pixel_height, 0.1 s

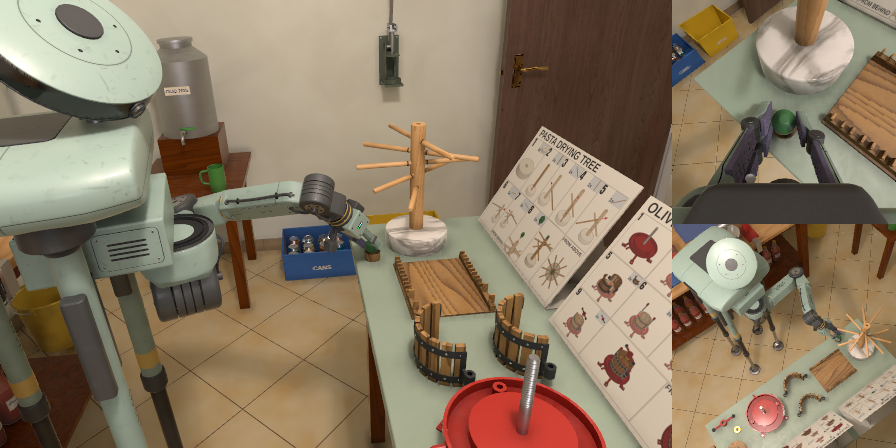R 55 597 1082, 47 74 47, 71 0 -70, 30. Base. Camera 648, -2 45 89, 100 5 0

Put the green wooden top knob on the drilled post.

R369237059500500500470 B500500500
